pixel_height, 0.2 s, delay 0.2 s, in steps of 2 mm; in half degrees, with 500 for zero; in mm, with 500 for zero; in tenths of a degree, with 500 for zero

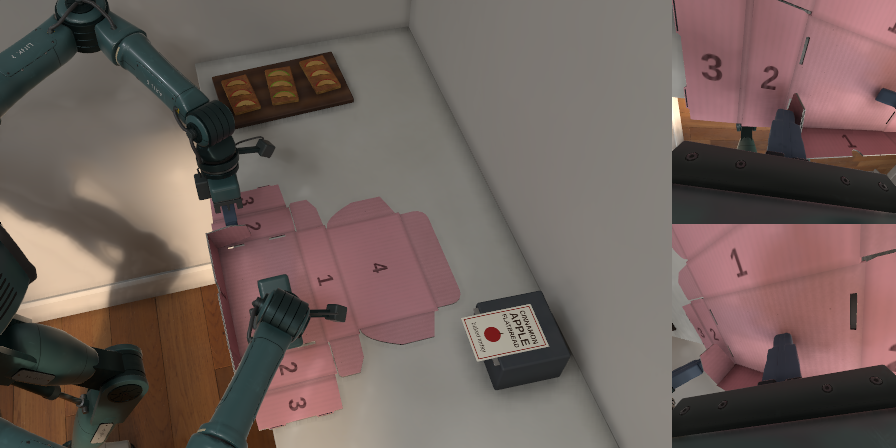R -107 1056 615, -12 84 53, 22 54 -81, 0. L -193 1031 772, 7 97 -25, 25 -26 -93, 0. Base. Camera 1932, -1 80 60, 100 1 0

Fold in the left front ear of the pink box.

R275315427497499501501 L229248447500500500500 B500500500
